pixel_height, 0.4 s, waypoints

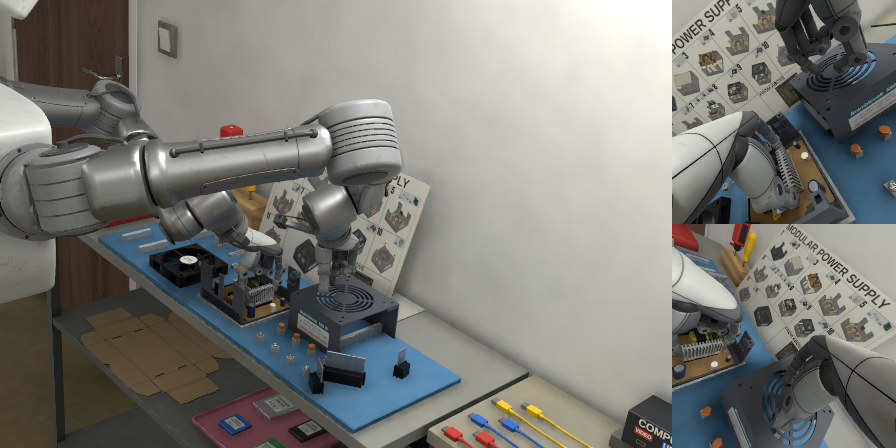R 60 811 1536, 0 100 0, 32 0 95, 9, tips 17 33 123, 18 69 123, 7 47 80, -11 43 71. L -73 867 1601, 0 100 -1, -75 -1 -66, 35, tips 13 -16 133, 16 -85 135, 7 -48 68, -11 -46 60. Base. Camera 922, 4 41 91, 100 -9 0

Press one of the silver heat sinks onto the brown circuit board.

R329285111500501500499t500500500i500499501m500500499r500500500 L259293048500499502485t502467493i504534492m500500500r500501501 B500500500
